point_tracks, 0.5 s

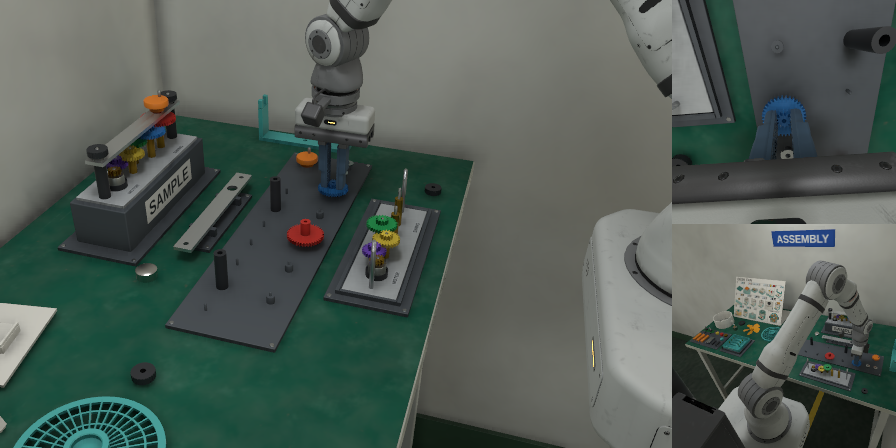R -4 -69 1105, -3 84 54, -96 -17 22, 13. Base. Camera 568, 3 -84 -54
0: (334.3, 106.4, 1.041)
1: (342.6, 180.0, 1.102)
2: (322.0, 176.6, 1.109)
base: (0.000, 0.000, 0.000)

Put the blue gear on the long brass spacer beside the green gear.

0: (342.2, 89.4, 1.011)
1: (346.1, 165.2, 1.074)
2: (333.2, 163.2, 1.078)
